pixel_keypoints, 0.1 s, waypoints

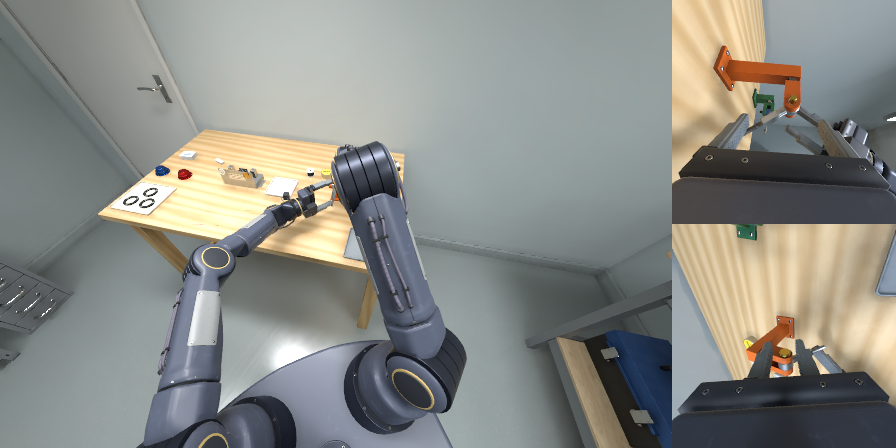R 32 -149 866, -3 17 98, -18 97 -17, 32. L -27 -120 877, 84 -42 35, 0 -64 -76, 100. Camera 697, 0 -65 -76

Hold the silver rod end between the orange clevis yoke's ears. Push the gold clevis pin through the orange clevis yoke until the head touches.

R513422481512431484509451483 L460471500487435500487469500
